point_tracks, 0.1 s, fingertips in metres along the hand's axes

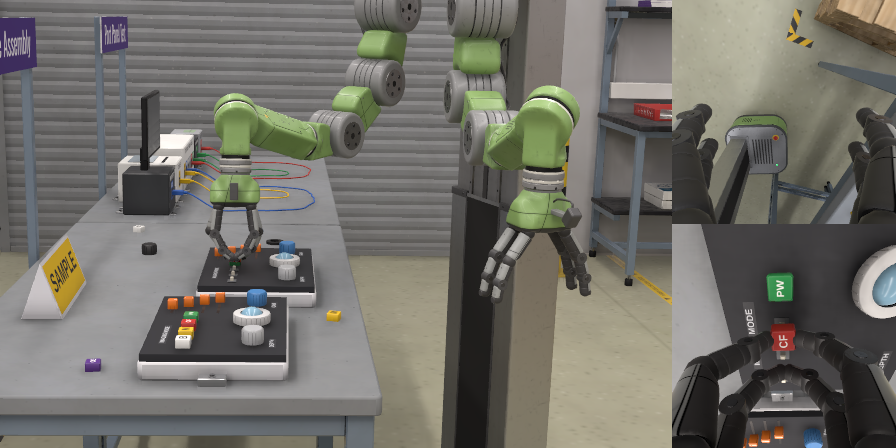R -190 56 1877, -2 100 7, 100 1 5, 14, tips 18 -15 145, 18 15 145, -18 5 145, -18 -4 145. L 297 95 1493, -3 98 21, -94 5 -34, 126, tips 18 74 147, 18 -74 147, -18 -74 147, -18 74 147. Base. Camera 518, 2 -98 -20
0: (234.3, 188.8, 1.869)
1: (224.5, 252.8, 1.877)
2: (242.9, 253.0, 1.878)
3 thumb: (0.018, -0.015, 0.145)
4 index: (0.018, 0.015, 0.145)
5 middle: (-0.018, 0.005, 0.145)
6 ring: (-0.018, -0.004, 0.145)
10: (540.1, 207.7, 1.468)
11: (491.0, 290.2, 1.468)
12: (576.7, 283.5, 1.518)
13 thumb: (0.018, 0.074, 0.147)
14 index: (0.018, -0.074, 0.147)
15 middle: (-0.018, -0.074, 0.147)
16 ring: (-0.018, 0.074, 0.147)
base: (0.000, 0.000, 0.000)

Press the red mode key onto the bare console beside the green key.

0: (233.8, 188.5, 1.870)
1: (227.8, 252.6, 1.878)
2: (238.5, 252.7, 1.879)
3 thumb: (0.018, 0.024, 0.118)
4 index: (0.017, -0.039, 0.096)
5 middle: (-0.018, -0.045, 0.092)
6 ring: (-0.018, 0.047, 0.090)
10: (540.1, 207.7, 1.468)
11: (491.1, 290.3, 1.468)
12: (576.8, 283.5, 1.518)
